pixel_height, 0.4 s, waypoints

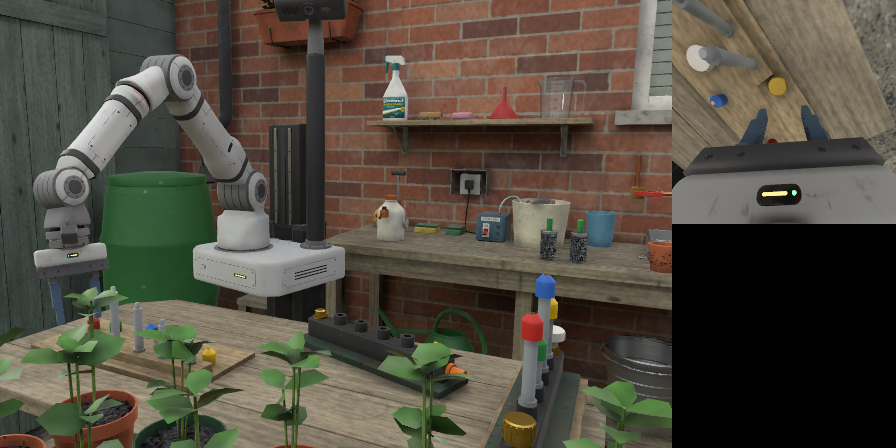R -454 305 932, 12 99 -10, -83 4 -55, 48. Camera 373, 0 15 99, 100 -1 0

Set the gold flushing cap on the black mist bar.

R081313074467466470500
